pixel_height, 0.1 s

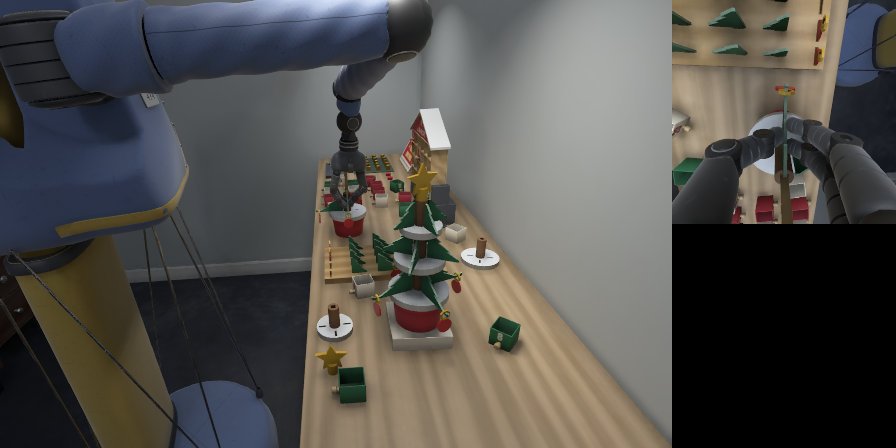R 10 469 1160, -6 100 6, -100 -6 1, 0, tips 0 -10 176, 15 11 177, -15 11 177. Base. Camera 611, -3 43 90, 100 6 0

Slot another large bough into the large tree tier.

R347201138506500500500t500518491i500485493m500485493 B500500500
